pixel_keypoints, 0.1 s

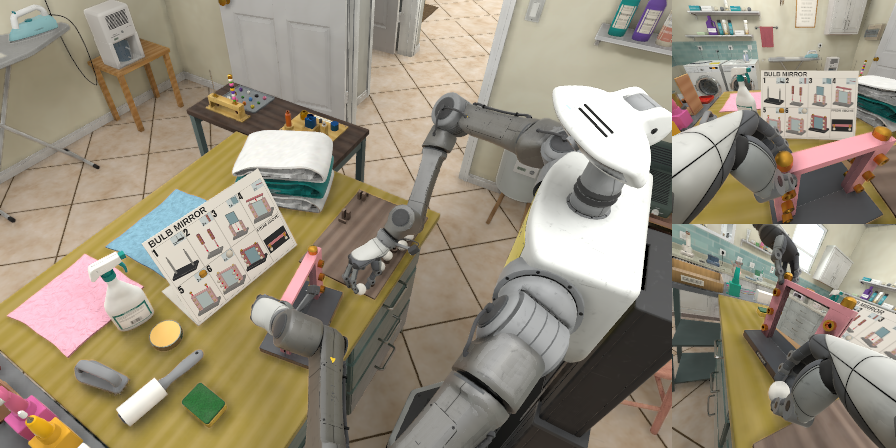R 72 180 1264, -10 86 49, -95 7 -31, 23, tips 15 30 134, 27 68 135, 7 70 135, -11 47 59. L -130 205 1062, 20 20 96, 93 26 -25, 24, tips 15 -30 134, 25 -70 135, 5 -70 135, -11 -47 60. Base. Camera 1120, -1 -69 -72

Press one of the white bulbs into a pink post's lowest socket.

R527555480524601488515603490t501529490i497484495m499486494r500500500 L428622500451627501441622498t504460482i497524491m500522490r500501500 B500500500
